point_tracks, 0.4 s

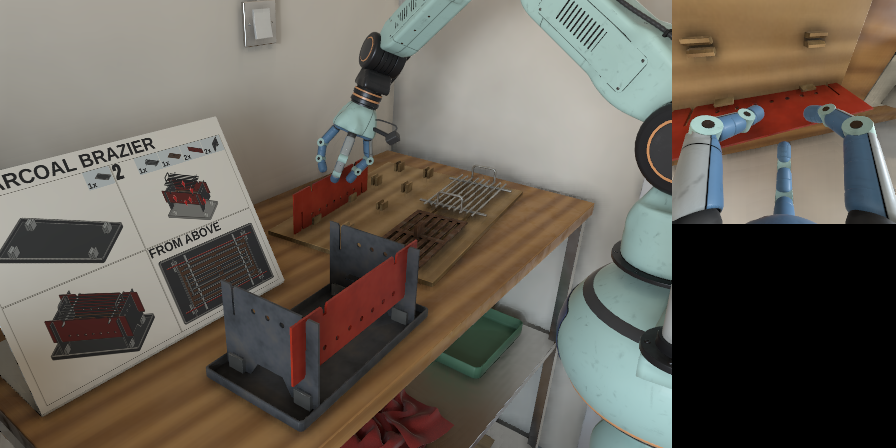R 2 -107 1219, -36 89 28, -84 -17 -52, 52, tips 0 -34 146, 29 17 146, -29 17 147. Base. Camera 525, 1 -90 -43
0: (357.2, 117.5, 1.185)
1: (350.2, 175.4, 1.238)
2: (321.2, 167.8, 1.200)
3: (0.000, -0.034, 0.146)
4: (0.029, 0.017, 0.146)
5: (-0.029, 0.017, 0.147)
base: (0.000, 0.000, 0.000)

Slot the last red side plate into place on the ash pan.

0: (357.1, 124.2, 1.191)
1: (346.3, 180.6, 1.239)
2: (325.2, 175.2, 1.212)
3: (0.000, -0.025, 0.146)
4: (0.022, 0.013, 0.146)
5: (-0.021, 0.013, 0.146)
